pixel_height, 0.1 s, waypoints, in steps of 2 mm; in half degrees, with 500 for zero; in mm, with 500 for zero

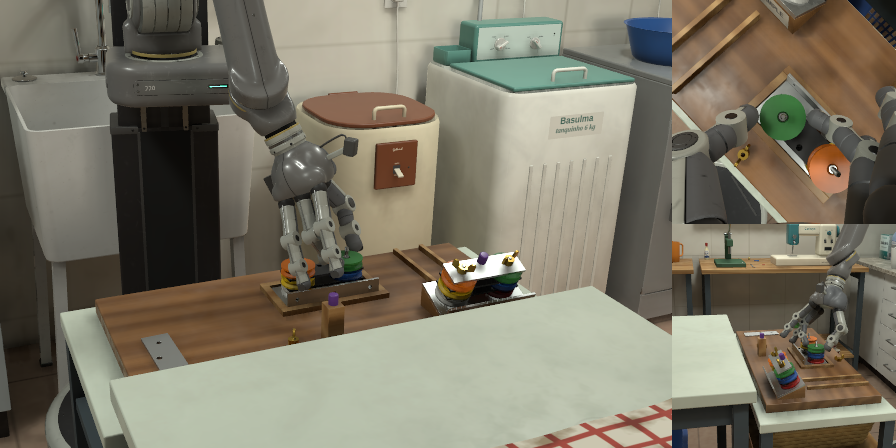R 26 549 1276, 48 85 -19, -37 0 -93, 52, tips 0 -40 176, 30 100 174, 0 36 178, -30 99 174. Camera 1439, 1 37 93, 100 -3 0

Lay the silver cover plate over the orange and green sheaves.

R343236455501502501495t500504500i500524483m500496500r500526483
